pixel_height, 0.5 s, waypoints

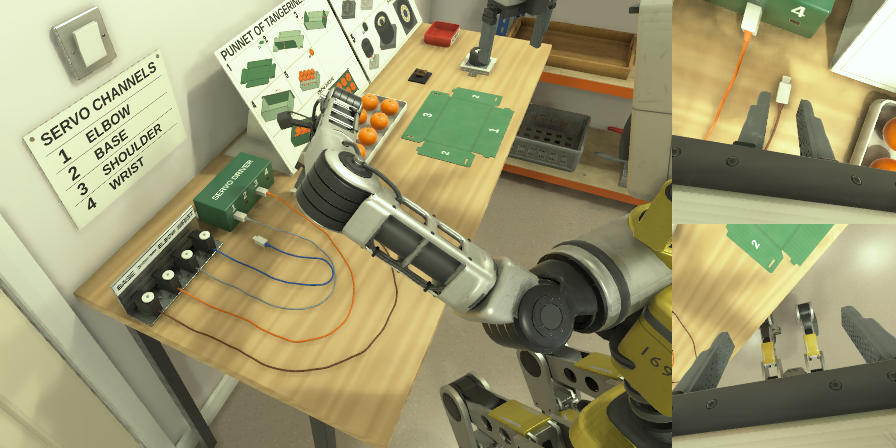R 306 431 854, 0 100 0, 89 0 45, 110. L -90 662 770, -40 90 16, 37 0 93, 28. Base. Camera 711, -3 72 69, 100 4 0

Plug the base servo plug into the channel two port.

R510047280 L300188018500500500500 B500500500
